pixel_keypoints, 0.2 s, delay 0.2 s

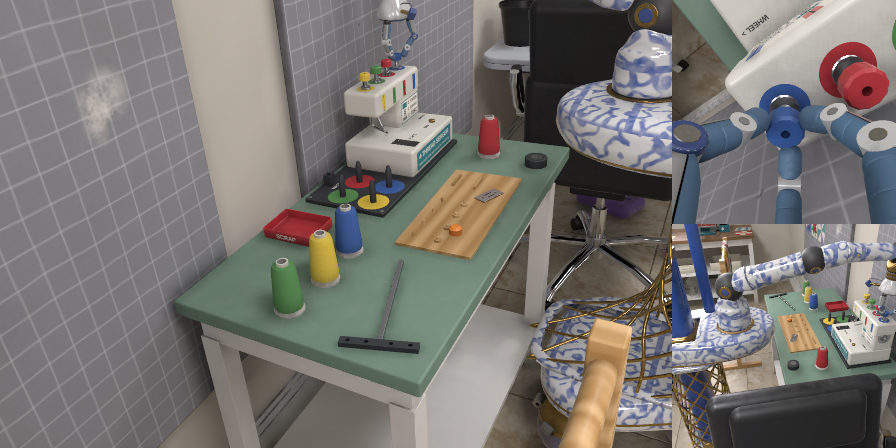R 164 -468 1720, 9 86 50, -99 5 11, 25, tips 0 -20 147, 19 10 147, -15 14 147. Base. Camera 1470, -10 -86 -50

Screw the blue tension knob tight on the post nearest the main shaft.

R571152475586219476557223476t500484500i513508499m484505500 B500500500
